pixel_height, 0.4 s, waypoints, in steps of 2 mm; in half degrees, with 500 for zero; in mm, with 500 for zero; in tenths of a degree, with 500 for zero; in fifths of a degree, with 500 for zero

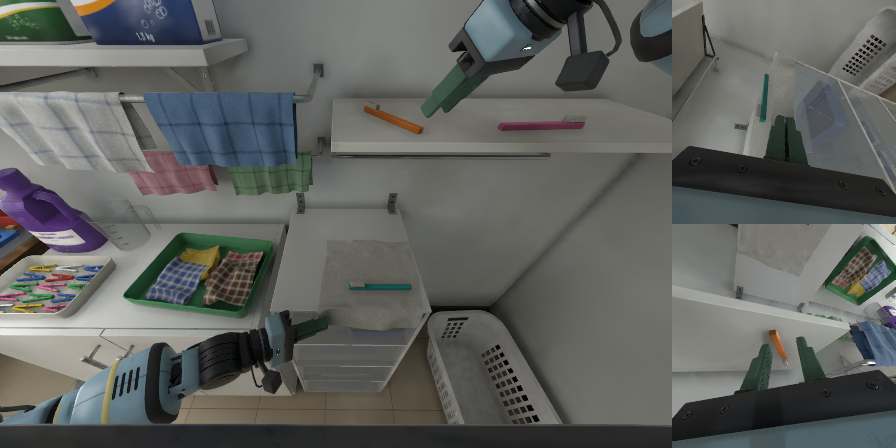R 156 97 368, -33 81 48, -83 0 -56, 34. L -32 515 219, 88 23 42, -15 96 -22, 2. Base. Head 0 43. Camera 1398, 0 68 73, 100 0 0

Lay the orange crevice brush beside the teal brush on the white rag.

R411099645500507500500 L321323441500500500498 B500500500 E499500
